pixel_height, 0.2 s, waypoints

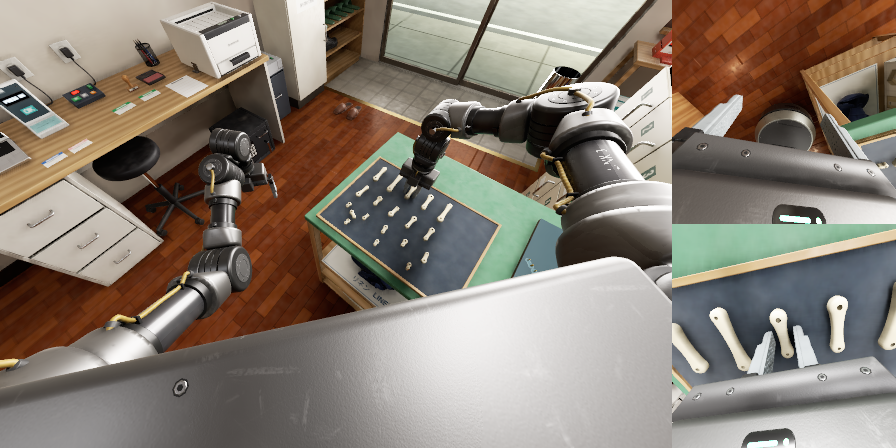R 270 639 512, 0 100 0, 79 0 -62, 27. L -263 589 454, 0 100 0, 98 0 20, 110. Base. Camera 660, 0 86 51, 100 0 0

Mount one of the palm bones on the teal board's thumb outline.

R410191021500500500473 L255195070
